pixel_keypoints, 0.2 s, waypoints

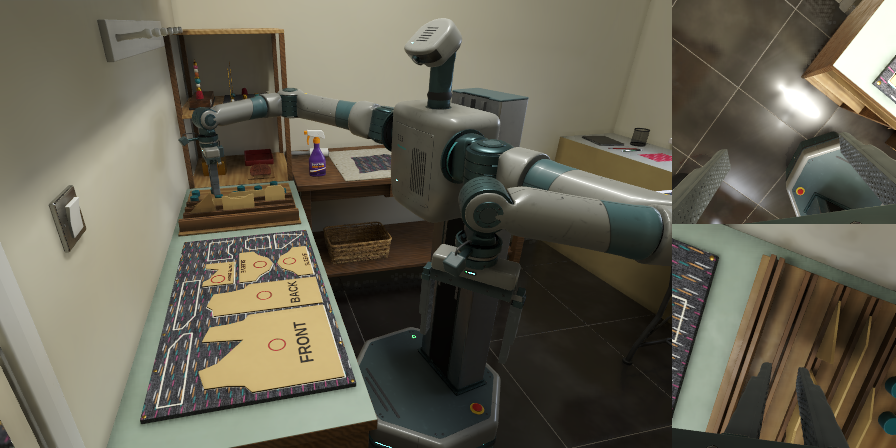R -440 -125 1519, 1 90 43, -40 -39 83, 30. L 224 204 733, 1 90 44, -85 -23 48, 128. Base. Camera 679, -1 -90 -44

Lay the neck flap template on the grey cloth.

R368393521373442521374436521 L634585500585649500668693500 B500500500
